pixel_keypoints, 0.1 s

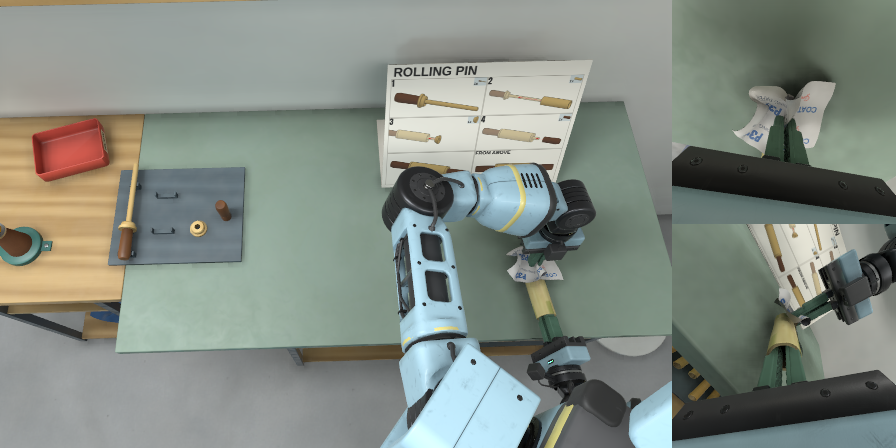R 441 186 1064, -8 -84 53, 27 -53 -80, 7. L 432 78 1093, 3 54 84, 100 -8 2, 3. Base. Camera 1097, 0 -37 -93

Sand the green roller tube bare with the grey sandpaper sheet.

R724714500700635506713624495 L720538483708579484694581484 B500500500
